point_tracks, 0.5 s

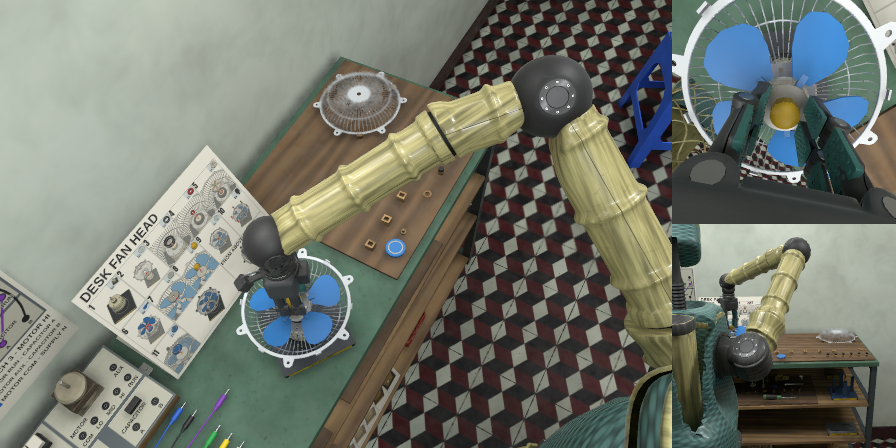R -86 147 1127, 10 51 85, -2 -86 51, 37. Base. Camera 1201, -11 -51 -85
0: (280.3, 270.7, 1.024)
1: (291.2, 310.6, 1.112)
2: (291.7, 284.0, 1.141)
base: (0.000, 0.000, 0.000)

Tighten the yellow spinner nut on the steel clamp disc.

0: (280.3, 270.8, 1.026)
1: (304.2, 302.6, 1.119)
2: (279.2, 292.0, 1.137)
